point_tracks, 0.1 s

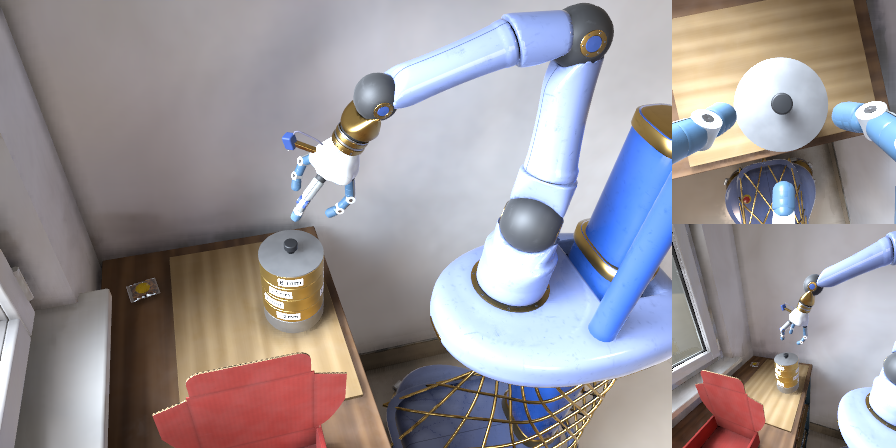R -50 -39 1034, -46 64 62, 41 -47 78, 75, tips 0 -45 147, 39 23 147, -39 22 147. Base. Camera 1005, 2 -73 -68
0: (337.6, 155.7, 0.960)
1: (295.9, 213.7, 0.997)
2: (318.8, 191.2, 1.071)
3: (0.000, -0.045, 0.147)
4: (0.039, 0.023, 0.147)
5: (-0.039, 0.022, 0.147)
base: (0.000, 0.000, 0.000)

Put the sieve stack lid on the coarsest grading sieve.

0: (339.2, 152.5, 0.955)
1: (297.5, 211.2, 0.992)
2: (320.6, 188.5, 1.067)
4: (0.040, 0.023, 0.147)
5: (-0.040, 0.023, 0.147)
